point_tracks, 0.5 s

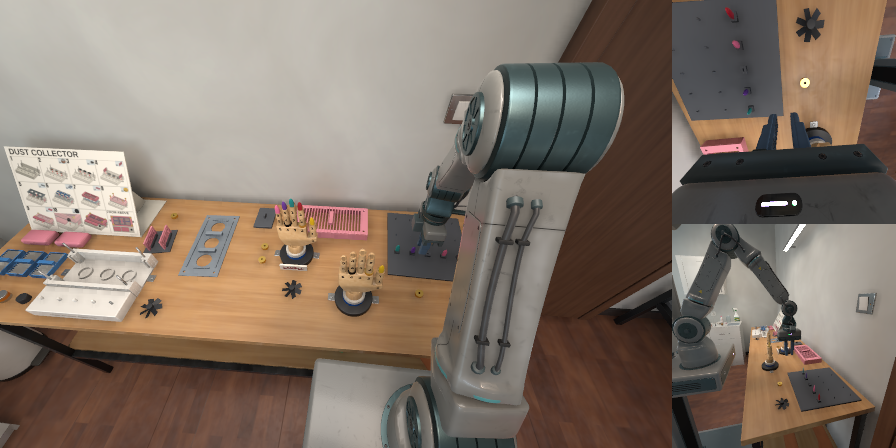R 240 62 760, 0 67 75, -9 74 -66, 18. Base. Camera 784, 0 -66 -75
0: (433.0, 215.7, 0.671)
1: (420.6, 240.0, 0.773)
2: (422.3, 251.0, 0.748)
base: (0.000, 0.000, 0.000)

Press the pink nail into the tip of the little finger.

0: (455.7, 214.6, 0.749)
1: (441.7, 236.7, 0.851)
2: (443.6, 246.5, 0.826)
